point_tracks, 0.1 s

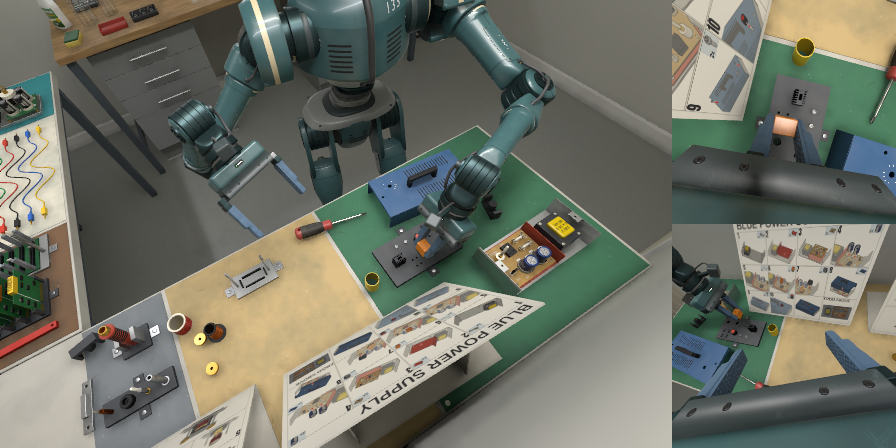R -109 -28 604, 66 70 26, -60 71 -37, 110. L 201 51 721, -25 66 71, -49 -72 49, 27. Base. Camera 747, -9 -52 -85
0: (230.1, 160.5, 0.573)
1: (299.7, 185.5, 0.628)
2: (253.6, 232.9, 0.580)
10: (450.9, 208.9, 0.635)
11: (417.6, 237.8, 0.732)
12: (430.6, 253.3, 0.709)
base: (0.000, 0.000, 0.000)

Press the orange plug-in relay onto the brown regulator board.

0: (230.3, 160.5, 0.573)
1: (299.9, 185.5, 0.628)
2: (253.7, 232.9, 0.580)
10: (473.1, 200.0, 0.615)
11: (439.7, 235.3, 0.706)
12: (445.7, 242.1, 0.696)
